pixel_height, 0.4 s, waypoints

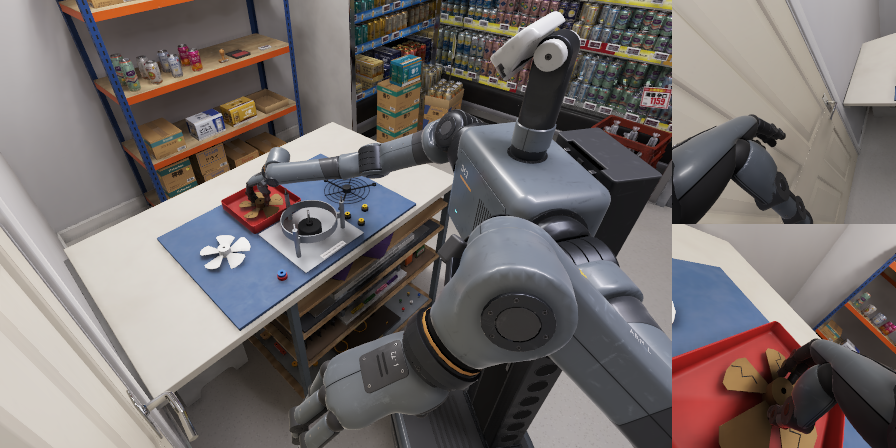R -329 899 1203, -1 100 0, -86 0 51, 41, tips 16 19 123, 26 76 125, 6 77 125, -14 42 56. L 6 421 188, 0 100 0, 99 0 12, 96, tips 17 13 122, 29 -106 123, 6 -107 125, -18 -107 121. Base. Camera 946, -3 65 76, 100 5 0

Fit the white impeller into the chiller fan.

R258193082500500500501t500499500i500500500m500500500r500497510 L363415525 B500500500
